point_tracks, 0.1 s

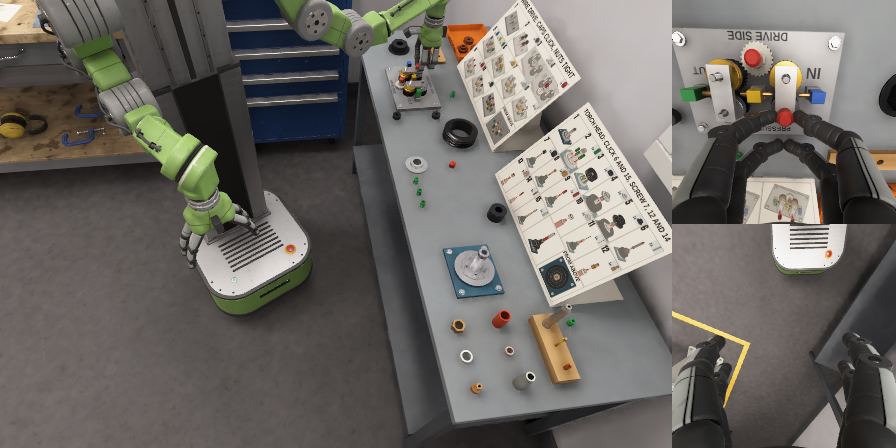R -249 36 912, -2 55 84, 83 -45 32, 126, tips 18 -74 147, 18 74 147, -18 74 147, -18 -74 147. L 297 -539 1433, -2 55 84, -12 -83 54, 15, tips 19 16 147, 18 -15 146, -18 -7 144, -18 7 144. Base. Camera 1761, 2 -55 -83
0: (206.9, 207.6, 0.812)
1: (187.7, 256.0, 0.889)
2: (250.0, 224.3, 0.936)
3: (0.018, -0.074, 0.147)
4: (0.018, 0.074, 0.147)
5: (-0.018, 0.074, 0.147)
6: (-0.018, -0.074, 0.147)
10: (430.2, 31.1, 1.332)
11: (421.4, 60.7, 1.442)
12: (423.8, 67.2, 1.423)
13: (0.019, 0.016, 0.147)
14: (0.018, -0.015, 0.146)
15: (-0.018, -0.007, 0.144)
16: (-0.018, 0.007, 0.144)
base: (0.000, 0.000, 0.000)

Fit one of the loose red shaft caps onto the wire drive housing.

0: (206.9, 207.7, 0.812)
1: (187.7, 256.1, 0.889)
2: (250.0, 224.4, 0.936)
10: (430.2, 31.1, 1.332)
11: (421.3, 60.4, 1.443)
12: (423.9, 67.5, 1.422)
13: (0.019, 0.018, 0.147)
14: (0.018, -0.017, 0.146)
15: (-0.018, -0.009, 0.144)
16: (-0.018, 0.010, 0.144)
